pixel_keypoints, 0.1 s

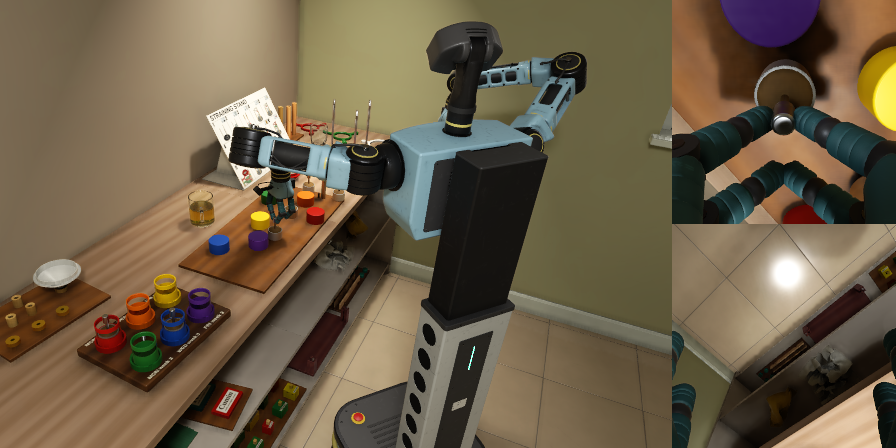R 362 -246 1700, -6 86 51, -90 18 -40, 112, tips 19 -66 131, 19 66 131, -19 66 131, -19 -66 131. L -176 -23 1653, -6 86 51, -58 -45 68, 8, tips 19 12 130, 19 -12 130, -19 -5 128, -19 6 128. Base. Camera 927, 6 -86 -51

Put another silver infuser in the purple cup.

R616333500625383500593390500 L443424486442474485444477489t500489496i500519491m500510495r500488494 B500500500
